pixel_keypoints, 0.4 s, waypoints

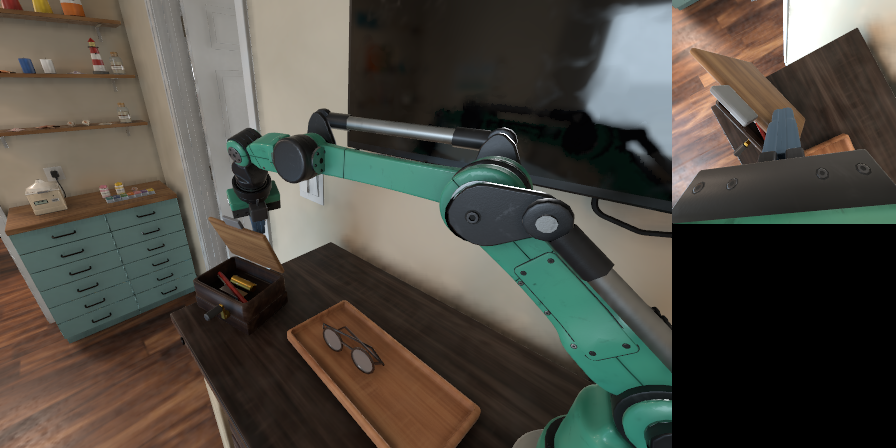R -141 6 538, -12 61 78, 91 -25 33, 0. Camera 418, 0 -90 -44

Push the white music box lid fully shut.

R396483475395559455410555461
